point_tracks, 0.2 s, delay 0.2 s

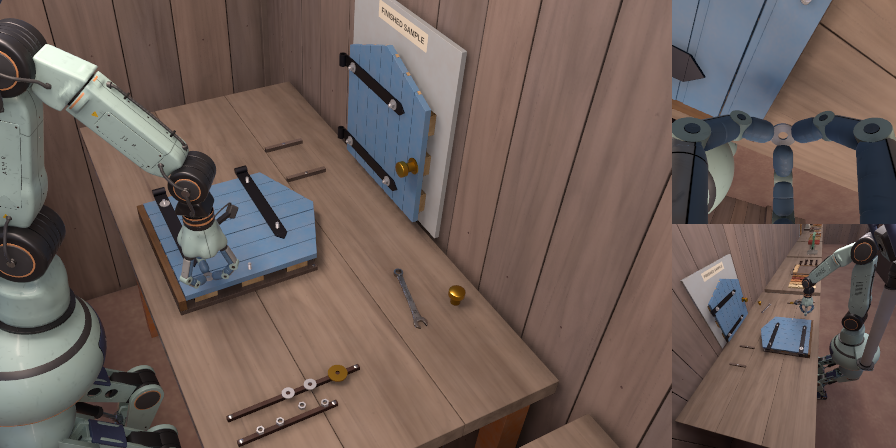R -259 109 1371, -1 76 65, 44 58 -68, 17, tips 0 -18 132, 14 8 132, -14 7 132. Base. Camera 1070, 2 -76 -65
0: (200.2, 232.2, 1.294)
1: (204.4, 271.1, 1.384)
2: (210.2, 282.8, 1.359)
3: (0.000, -0.018, 0.132)
4: (0.014, 0.008, 0.132)
5: (-0.014, 0.007, 0.132)
base: (0.000, 0.000, 0.000)

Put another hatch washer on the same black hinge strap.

0: (182.9, 199.5, 1.354)
1: (188.8, 240.6, 1.439)
2: (192.0, 247.0, 1.425)
3: (0.000, -0.016, 0.131)
4: (0.010, 0.006, 0.130)
5: (-0.010, 0.005, 0.130)
